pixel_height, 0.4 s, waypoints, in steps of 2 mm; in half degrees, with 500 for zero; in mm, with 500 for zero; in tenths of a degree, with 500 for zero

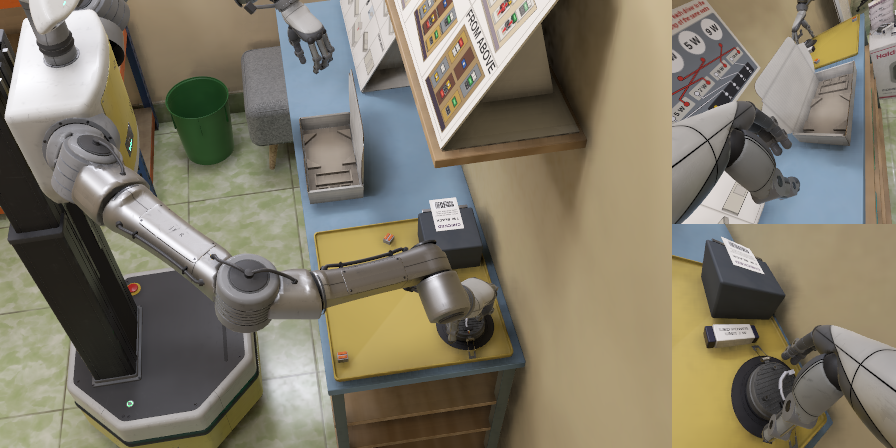R 183 1331 844, 0 100 0, 69 0 72, 94, tips 10 -2 135, 25 107 136, 6 109 136, -11 43 70. L -140 1235 1555, 6 100 -6, -74 9 67, 40, tips 14 -23 134, 25 -79 136, 6 -79 136, -11 -79 132. Base. Camera 2170, -5 77 64, 100 6 0

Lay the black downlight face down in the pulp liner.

R465320414500498500507t499494499i500502499m500500500r500500501 L309062467500500500501t500500500m501500500 B501499500
